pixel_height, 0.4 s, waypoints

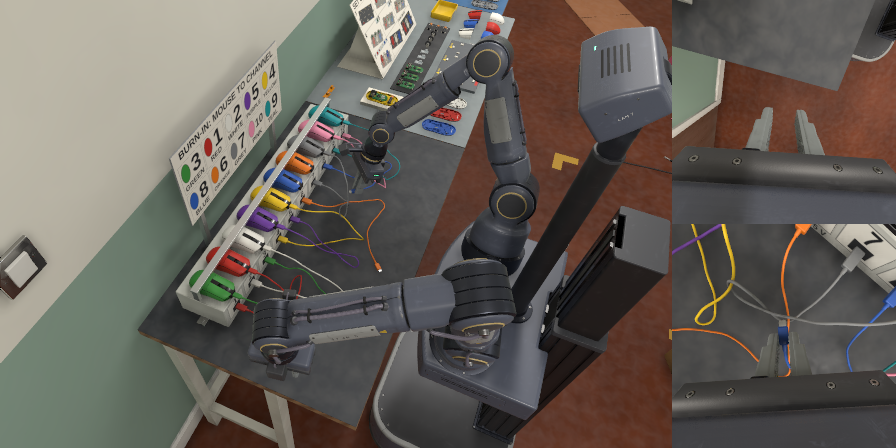R 87 1097 985, -24 97 -7, -31 0 95, 11. L -76 949 378, 2 100 9, 97 0 -23, 26. Base. Camera 1187, 2 79 61, 100 -2 0

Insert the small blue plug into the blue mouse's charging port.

R330187120499571501489 L286367237500500500500 B500500500
